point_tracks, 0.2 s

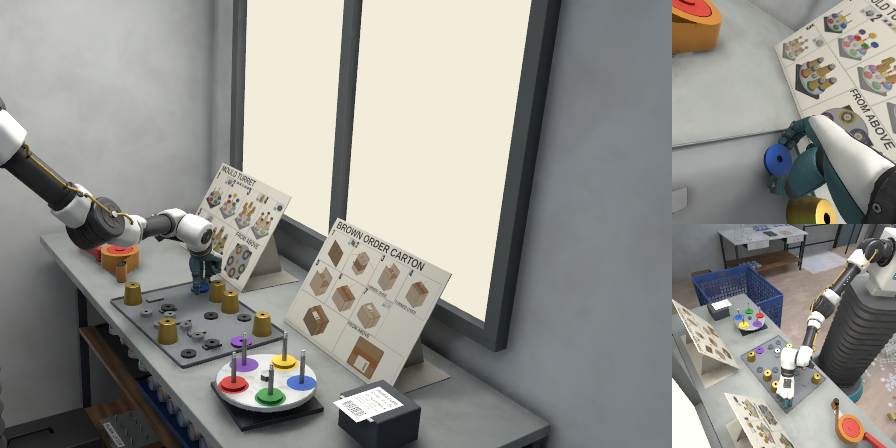R -377 170 1992, -7 95 31, 9 -31 95, 49, tips 15 13 124, 24 78 125, 6 77 125, -10 40 66, -21 39 60. Base. Camera 827, 7 -95 -31
0: (199.6, 243.6, 1.954)
1: (196.0, 289.0, 1.959)
2: (202.6, 279.4, 2.024)
3: (0.015, 0.013, 0.124)
4: (0.024, 0.078, 0.125)
5: (0.006, 0.077, 0.125)
6: (-0.010, 0.040, 0.066)
7: (-0.021, 0.039, 0.060)
base: (0.000, 0.000, 0.000)

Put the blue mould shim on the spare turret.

0: (199.5, 244.2, 1.955)
1: (196.3, 288.8, 1.964)
2: (201.9, 280.7, 2.020)
3: (0.015, 0.019, 0.124)
4: (0.024, 0.072, 0.125)
5: (0.006, 0.071, 0.125)
6: (-0.010, 0.040, 0.065)
7: (-0.021, 0.040, 0.059)
